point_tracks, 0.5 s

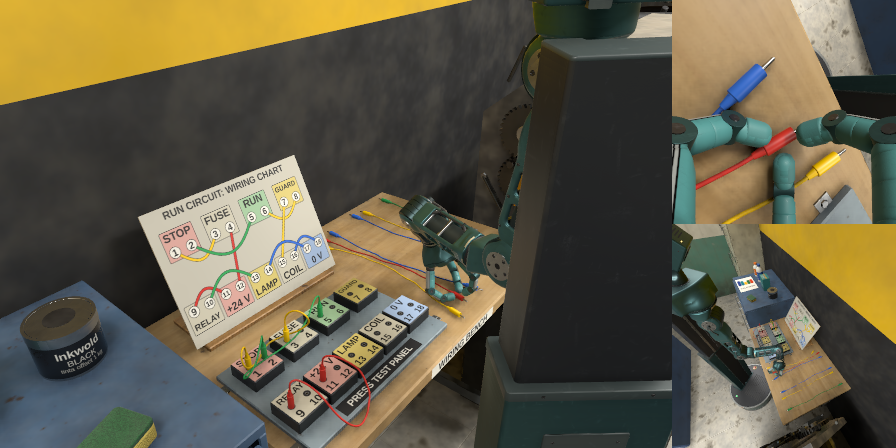R 291 169 1216, 41 90 12, -26 24 -93, 23, tips 0 -20 136, 17 10 137, -17 10 137. Base. Camera 757, -4 -87 -48
0: (439.3, 249.3, 1.202)
1: (459.5, 291.8, 1.236)
2: (458.8, 298.7, 1.196)
3: (0.000, -0.020, 0.136)
4: (0.017, 0.010, 0.137)
5: (-0.017, 0.010, 0.137)
base: (0.000, 0.000, 0.000)

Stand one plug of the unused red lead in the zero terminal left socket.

0: (439.3, 250.5, 1.203)
1: (459.2, 293.8, 1.233)
2: (458.7, 299.1, 1.202)
3: (0.000, -0.015, 0.136)
4: (0.012, 0.007, 0.137)
5: (-0.013, 0.008, 0.136)
